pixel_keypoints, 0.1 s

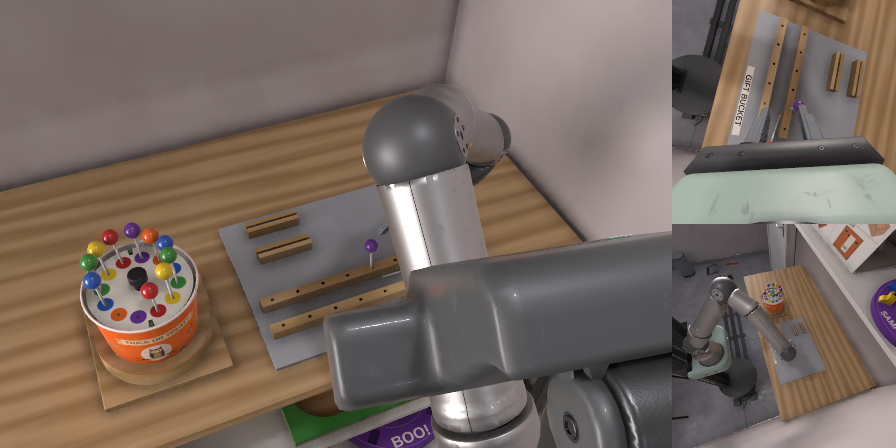R 96 25 1091, -53 66 53, -61 -73 30, 40. Camera 944, 3 -67 -74

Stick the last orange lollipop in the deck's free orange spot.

R627448550591544531570505538
